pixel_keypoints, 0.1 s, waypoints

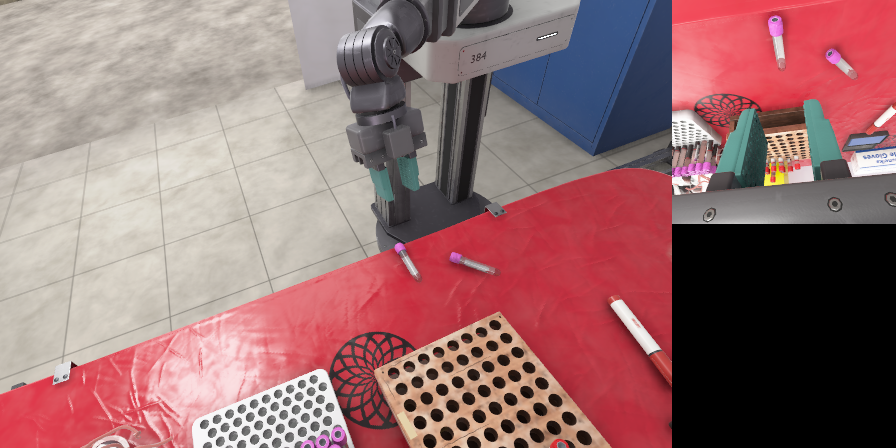R 91 -58 608, 27 86 44, 91 -38 19, 32. Camera 561, -13 -68 -72

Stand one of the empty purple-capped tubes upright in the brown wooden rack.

R542350541545472535575453535
